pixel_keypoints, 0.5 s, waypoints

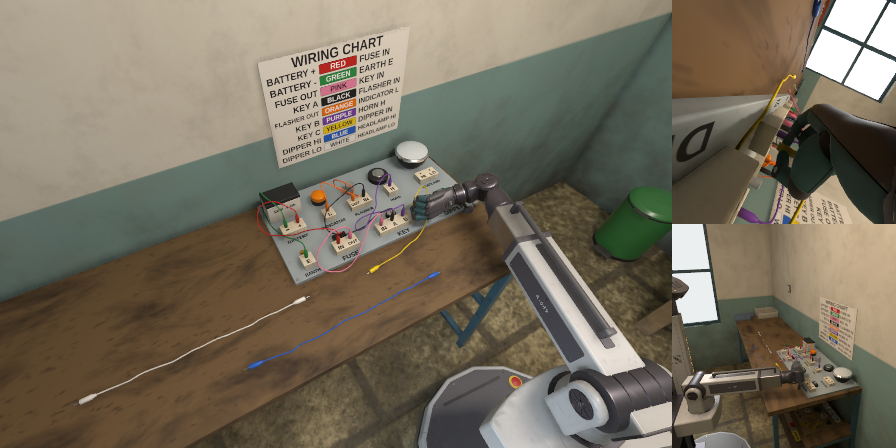R 235 -60 1070, -78 -17 60, -54 66 -52, 0, tips 18 37 104, 20 57 104, 7 33 70, -7 29 64, -17 30 57. Base. Camera 841, -3 -65 -76

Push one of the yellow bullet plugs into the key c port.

R609480503573468502571474503t502511494i502488492m500500500r499500500l501500501 B500500500
